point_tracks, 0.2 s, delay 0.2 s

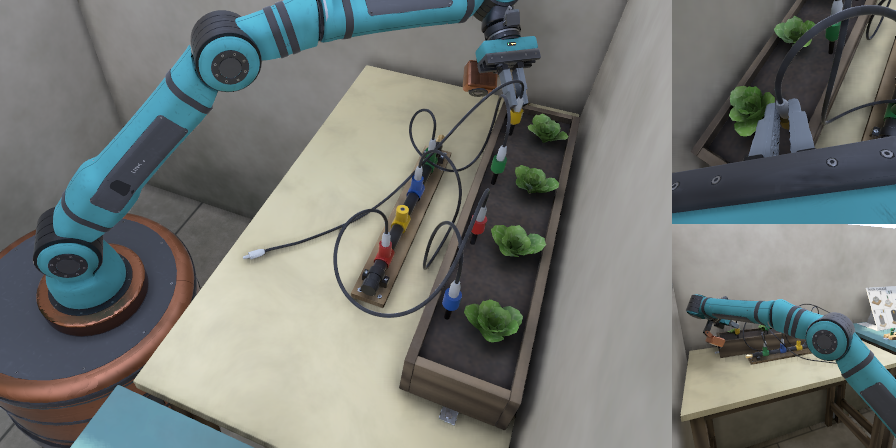R 356 -242 1052, 16 98 -13, -98 14 -14, 12. Camera 762, 0 -68 -74
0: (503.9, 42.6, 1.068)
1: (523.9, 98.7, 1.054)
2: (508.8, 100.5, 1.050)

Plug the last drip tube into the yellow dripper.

0: (503.8, 42.0, 1.066)
1: (528.5, 97.7, 1.054)
2: (503.9, 100.7, 1.047)
